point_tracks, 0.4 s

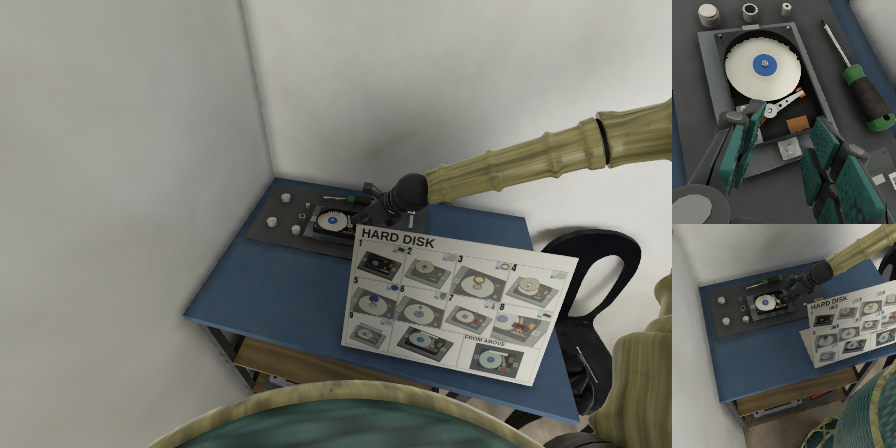R 85 -15 873, -40 25 88, 72 -50 47, 44. Base. Head -8 46. Camera 702, 0 -70 -72
0: (385.6, 205.9, 0.767)
1: (356.0, 223.3, 0.858)
2: (370.5, 212.7, 0.888)
base: (0.000, 0.000, 0.000)
head: (-0.134, 0.800)

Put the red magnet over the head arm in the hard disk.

0: (403.6, 207.4, 0.759)
1: (371.2, 228.5, 0.841)
2: (382.5, 215.9, 0.877)
base: (0.000, 0.000, 0.001)
